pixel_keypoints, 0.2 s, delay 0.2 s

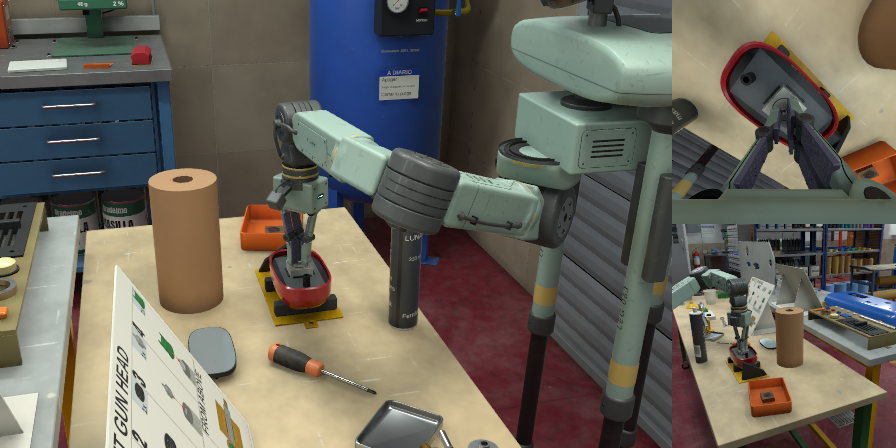R -63 53 1388, -1 92 39, -84 -22 50, 7. Base. Camera 690, 1 -92 -39

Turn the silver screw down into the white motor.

R465451498468547496463540500 B500500500
